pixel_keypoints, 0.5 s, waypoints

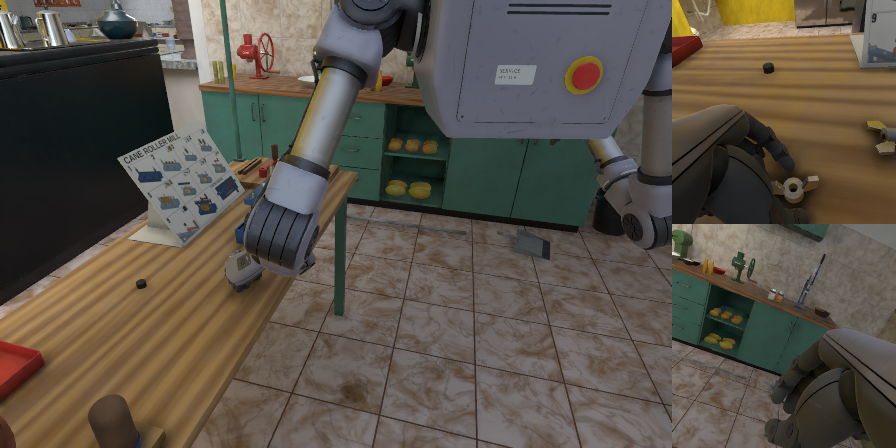R 601 -238 1122, -15 62 77, 42 -66 62, 14, tips 15 32 124, 22 61 125, 5 61 125, -11 40 66, -27 38 60. L -233 141 1053, -4 57 82, 97 -17 16, 23, tips 15 -20 124, 23 -72 126, 5 -43 74, -11 -40 66, -27 -38 59. Base. Camera 645, 1 -88 -48

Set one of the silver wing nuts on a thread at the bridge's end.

R742314500715375500716365500t500500500i500500500r500500500l500500499 L402545500416578499403582500t500494500i499506500m500500500r500500500l500500500 B500500500
